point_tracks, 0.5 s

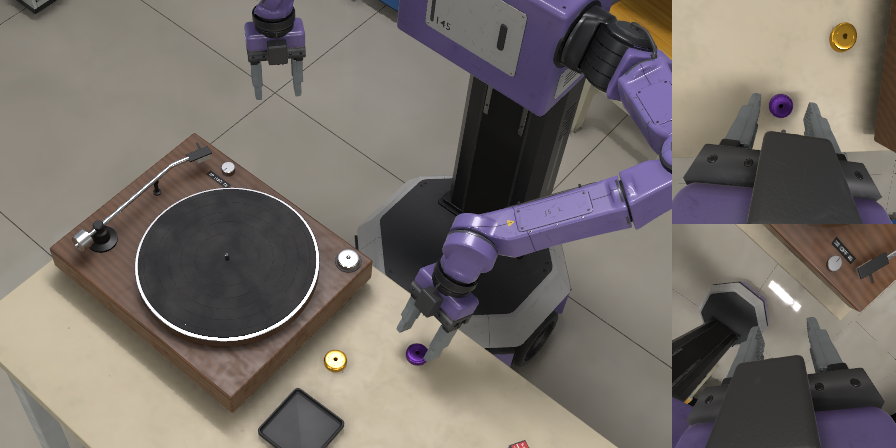R -99 -232 1861, 1 73 68, -99 10 -10, 56. L 134 182 1743, -34 74 58, -62 -64 45, 56. Camera 1573, 2 -58 -81
0: (273.5, 26.8, 1.779)
1: (298.8, 84.8, 1.865)
2: (254.6, 88.9, 1.858)
10: (448.8, 284.1, 1.673)
11: (403.3, 320.9, 1.760)
12: (434.5, 353.7, 1.726)

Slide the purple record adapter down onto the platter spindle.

0: (268.9, 18.3, 1.784)
1: (294.1, 75.7, 1.872)
2: (250.0, 79.7, 1.864)
10: (449.7, 285.8, 1.675)
11: (403.2, 322.3, 1.761)
12: (434.3, 355.3, 1.727)
